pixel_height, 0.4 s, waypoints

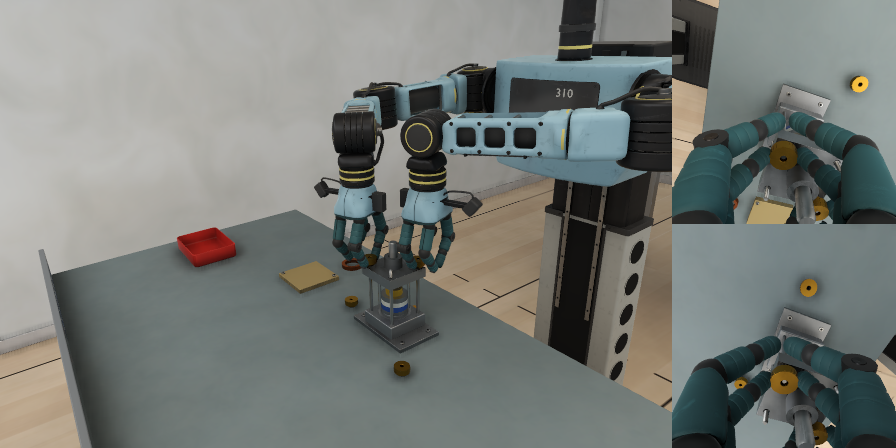R 21 387 818, 0 100 0, 60 0 80, 1, tips 19 -10 128, 19 8 127, -19 18 130, -19 -18 131. L 133 387 777, 0 100 0, -63 0 -78, 2, tips 18 12 128, 19 -7 127, -19 -18 131, -19 18 131. Base. Camera 530, -2 37 93, 100 6 0

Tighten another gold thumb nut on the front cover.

R364252143501562499516t500491503i500511504m500500500r500499499 L422261144500558501516t500508502i500488503m500500499r500501500 B500500500
